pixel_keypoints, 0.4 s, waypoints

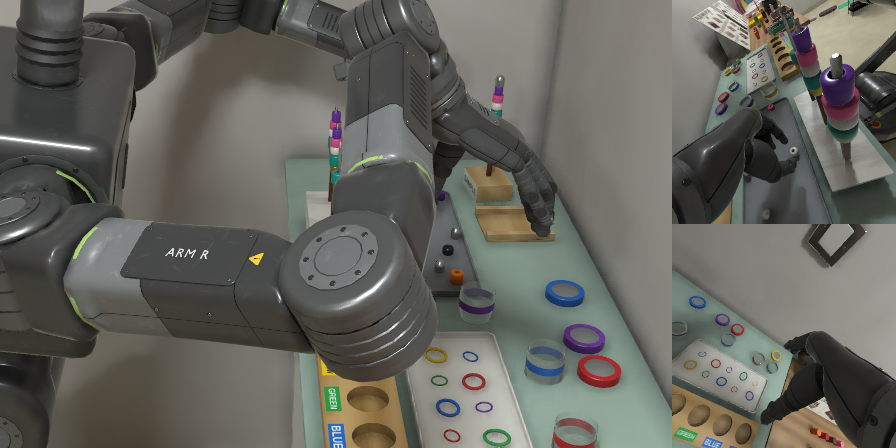R 143 -9 1123, -4 88 48, 100 0 8, 96, tips 15 -12 123, 21 106 124, 4 106 125, -13 107 122, -28 104 102. L 72 -24 1644, -21 87 45, -16 -48 86, 13, tips 15 -27 124, 16 -67 126, 7 -44 74, -10 -40 66, -22 -39 59. Base. Camera 1584, 4 -87 -48

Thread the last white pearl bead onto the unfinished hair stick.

R653319500 L566397504545499503549513505t500499500i499502500m500500500r500500499l500500500 B500500500
